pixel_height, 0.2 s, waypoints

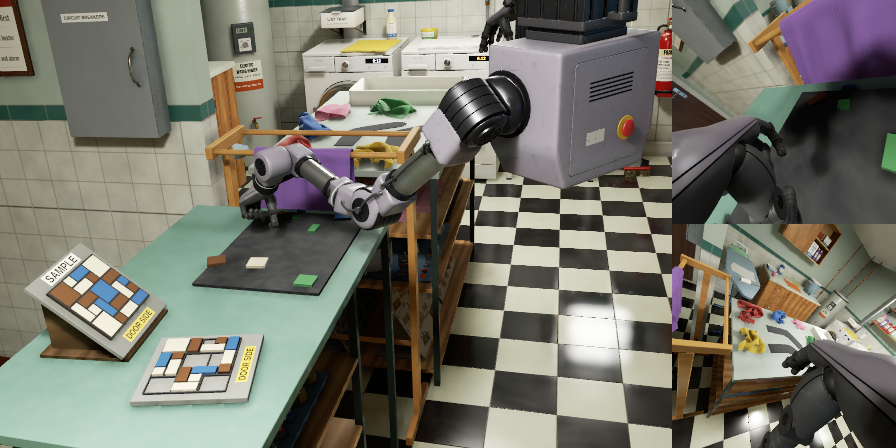R 447 381 2122, 0 100 0, -56 0 83, 96, tips 15 -12 123, 26 105 124, 5 106 125, -16 106 122, -40 102 103. L -237 731 1746, 5 100 -2, 63 -5 -78, 24, tips 15 -19 109, 23 -73 110, 5 -43 74, -11 -40 66, -27 -38 60. Base. Camera 783, -3 39 92, 100 7 0

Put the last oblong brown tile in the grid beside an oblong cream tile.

R497049402500500500500t500500500 L265225051500500500499t500500500i500501500m500500500r500500500l500500500 B547504480
